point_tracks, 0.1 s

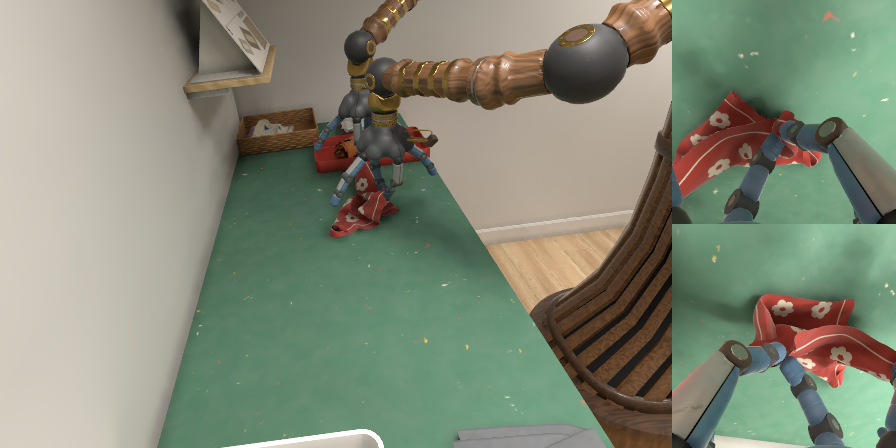R 81 -201 1271, 7 90 44, -31 43 -84, 0, tips 0 -11 179, 141 0 160, -1 8 176, -140 0 160. L 125 -83 1121, 8 82 56, 43 48 -76, 0, tips 0 8 177, 139 0 161, 0 -12 179, -140 0 160. Base. Camera 644, -10 -84 -52
0: (361.6, 110.0, 1.219)
1: (364.2, 151.4, 1.280)
2: (362.4, 153.5, 1.263)
3: (0.000, -0.011, 0.179)
4: (0.141, 0.000, 0.160)
5: (-0.001, 0.008, 0.176)
6: (-0.140, 0.000, 0.160)
10: (384.0, 145.7, 1.053)
11: (386.9, 191.5, 1.113)
12: (382.8, 188.1, 1.128)
13: (0.000, 0.008, 0.177)
14: (0.139, 0.000, 0.161)
15: (0.000, -0.012, 0.179)
16: (-0.140, 0.000, 0.160)
base: (0.000, 0.000, 0.000)

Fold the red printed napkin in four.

0: (363.4, 108.7, 1.214)
1: (366.1, 150.3, 1.276)
2: (364.3, 152.5, 1.258)
3: (0.000, -0.006, 0.176)
5: (0.000, -0.001, 0.171)
10: (382.8, 141.4, 1.032)
11: (385.4, 188.0, 1.094)
12: (381.1, 184.4, 1.109)
13: (0.000, 0.003, 0.174)
14: (0.140, 0.000, 0.160)
15: (0.000, -0.003, 0.174)
